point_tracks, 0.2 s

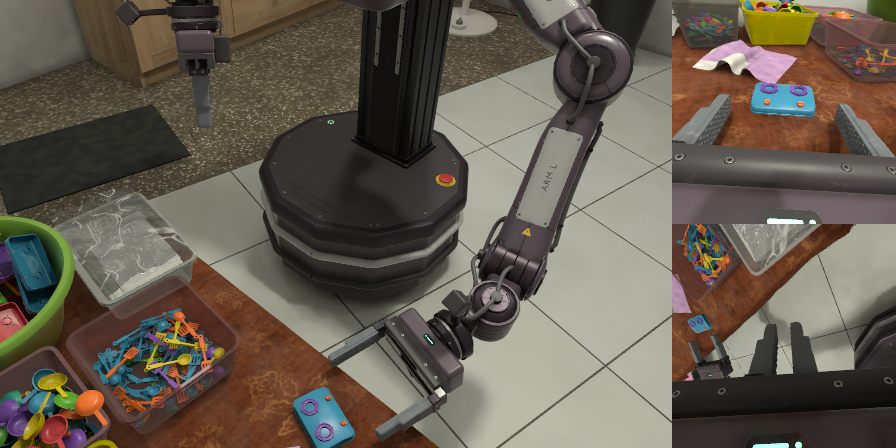R -192 -155 795, 2 93 36, -19 -35 92, 13. L 31 212 688, -86 45 -25, -49 -59 64, 105. Camera 647, 2 -73 -68
0: (194.3, 29.5, 0.752)
1: (202.9, 118.7, 0.781)
2: (203.6, 114.8, 0.810)
10: (436.8, 342.9, 0.717)
11: (335.1, 354.0, 0.727)
12: (387.1, 432.4, 0.648)

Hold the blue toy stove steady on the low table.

0: (194.4, 29.6, 0.752)
1: (202.9, 118.7, 0.781)
2: (203.6, 114.9, 0.811)
10: (423.1, 352.7, 0.716)
11: (321.4, 363.9, 0.726)
12: (372.0, 443.6, 0.646)
